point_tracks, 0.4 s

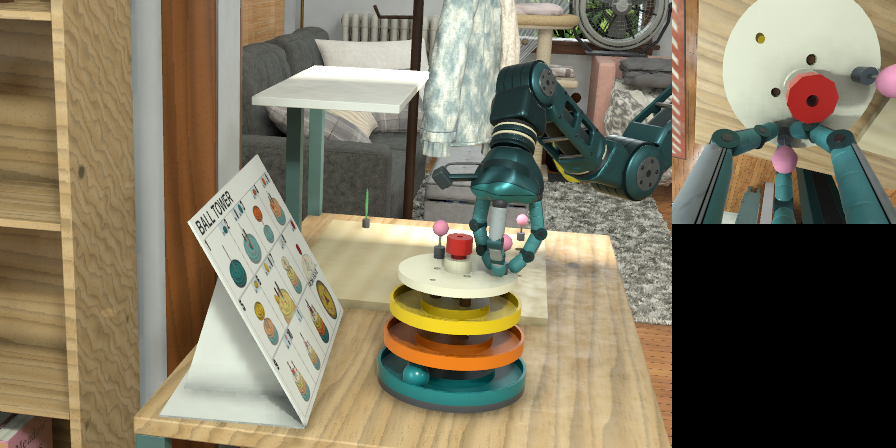R 227 52 1334, -2 96 28, 38 -25 89, 17, tips 0 -17 152, 15 9 153, -15 9 153. Base. Camera 585, 3 -96 -27
0: (507.3, 175.7, 1.301)
1: (497.9, 265.0, 1.318)
2: (504.2, 257.2, 1.351)
3: (0.000, -0.017, 0.152)
4: (0.015, 0.009, 0.153)
5: (-0.015, 0.009, 0.153)
base: (0.000, 0.000, 0.000)

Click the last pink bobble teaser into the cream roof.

0: (508.9, 158.5, 1.294)
1: (498.1, 250.1, 1.304)
2: (507.1, 239.4, 1.352)
3: (0.000, -0.025, 0.153)
4: (0.022, 0.012, 0.153)
5: (-0.021, 0.012, 0.153)
